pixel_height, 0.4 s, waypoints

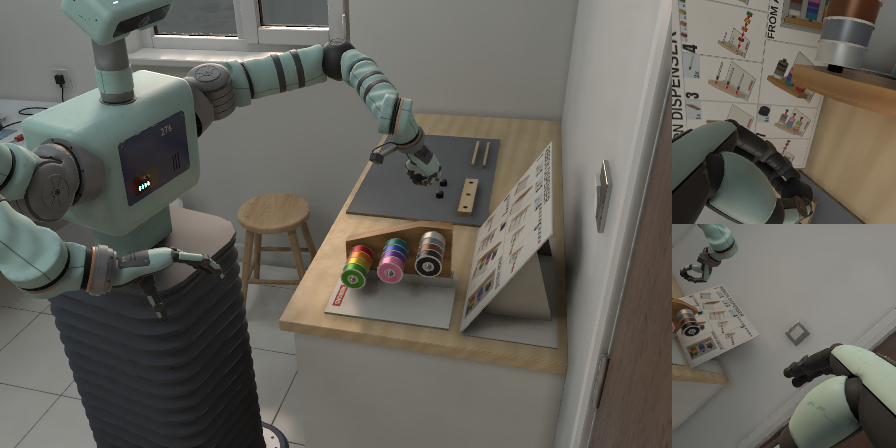R -234 535 733, 47 87 16, 82 -50 27, 81, tips 13 -10 103, 18 89 104, 3 90 105. L 155 641 1277, -12 76 63, -88 -37 28, 13, tips 13 -24 104, 17 -50 105, 3 -50 105. Base. Camera 875, -2 51 86, 100 5 0

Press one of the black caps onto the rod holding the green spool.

R188292339500500500500t500500500i500500500m500500500 L405186251526521508487t501487496i500510496m501505498 B500500500
